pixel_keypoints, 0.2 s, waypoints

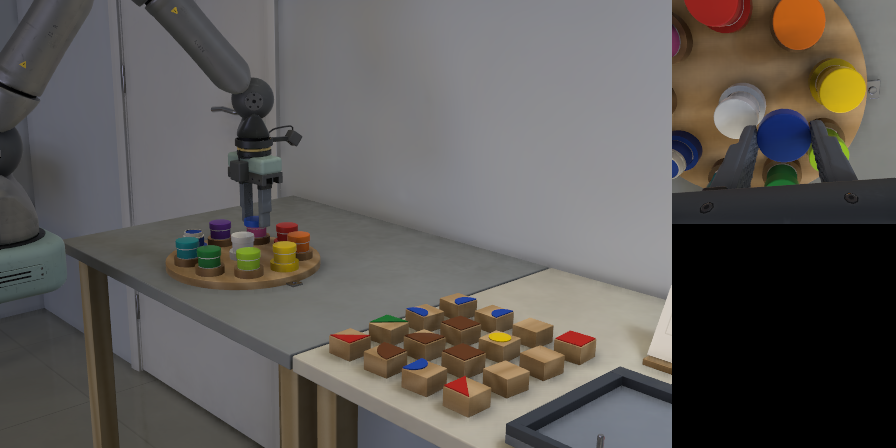R -151 -12 1637, 0 97 26, 65 20 -73, 43. Camera 522, 0 -97 -26

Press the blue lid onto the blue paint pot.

R395392516389481513405488518
